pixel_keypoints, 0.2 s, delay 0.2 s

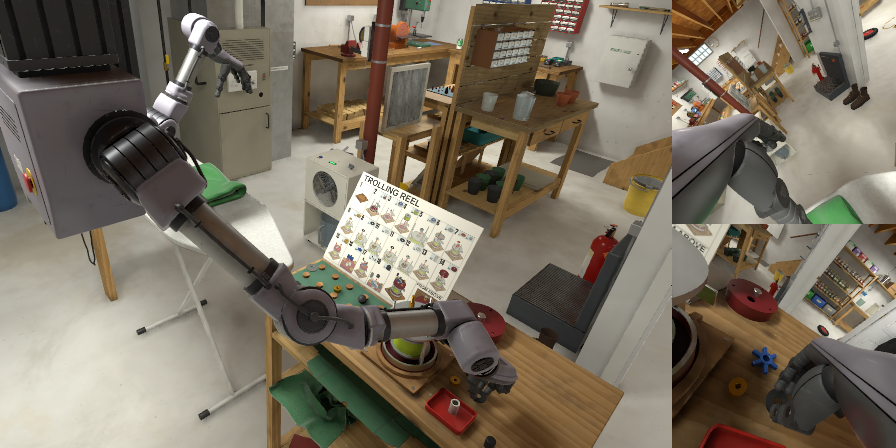R 316 364 969, -7 86 51, 83 -23 50, 18, tips 14 28 124, 22 59 125, 5 63 125, -12 41 58, -27 39 52. L -339 -438 1459, -7 86 51, -73 30 -62, 96, tips 15 12 123, 26 -105 124, 5 -106 125, -16 -106 122, -40 -102 103. Base. Camera 805, 7 -86 -51

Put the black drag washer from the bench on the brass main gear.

R666638449647705456654698448t502512497i500495498m500495498r500501498l500501499 Lt500500500 B500500500
